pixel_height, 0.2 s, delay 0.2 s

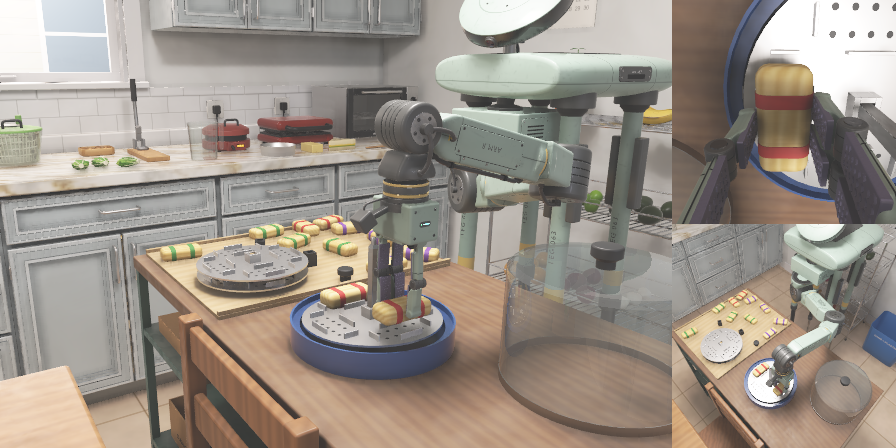R 96 324 804, 0 100 0, -55 0 84, 39. Base. Camera 417, 0 26 97, 100 0 0

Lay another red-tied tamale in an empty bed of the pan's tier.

R400311072500500500495
